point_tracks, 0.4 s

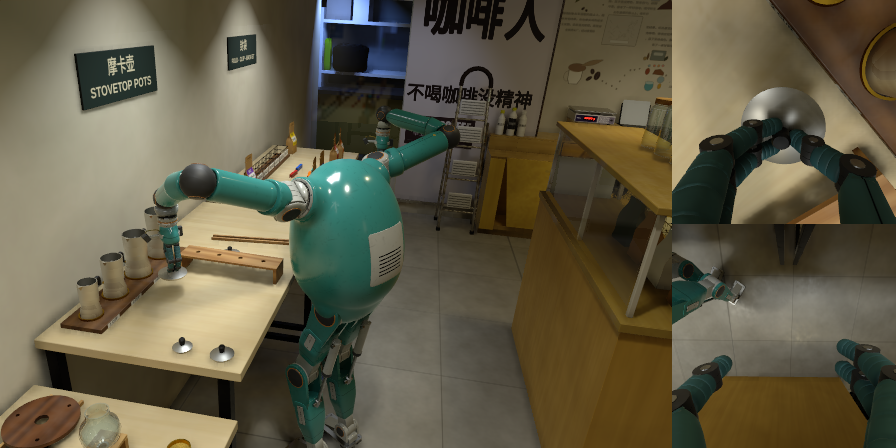R 193 -242 2206, -4 92 39, 11 -38 92, 100, tips 0 -60 145, 12 58 146, -12 58 147. L -531 136 1641, -4 93 38, -55 -33 77, 6, tips 0 13 145, 12 -10 147, -12 -10 147. Base. Camera 1734, 5 -92 -39
0: (381.3, 140.2, 2.160)
1: (378.9, 171.3, 2.151)
2: (379.7, 163.6, 2.261)
3: (0.000, -0.060, 0.145)
4: (0.012, 0.058, 0.146)
5: (-0.012, 0.058, 0.147)
10: (167.8, 231.0, 1.596)
11: (169.9, 263.5, 1.651)
12: (172.2, 266.6, 1.632)
13: (0.000, 0.013, 0.145)
14: (0.012, -0.010, 0.147)
15: (-0.012, -0.010, 0.147)
base: (0.000, 0.000, 0.000)

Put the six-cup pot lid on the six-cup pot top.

0: (381.3, 140.2, 2.160)
1: (378.8, 171.3, 2.150)
2: (379.7, 163.6, 2.261)
3: (0.000, -0.060, 0.146)
5: (-0.012, 0.058, 0.146)
10: (163.6, 200.4, 1.605)
11: (165.9, 234.1, 1.657)
12: (167.7, 236.3, 1.641)
13: (0.000, 0.005, 0.142)
14: (0.012, -0.004, 0.144)
15: (-0.012, -0.004, 0.144)
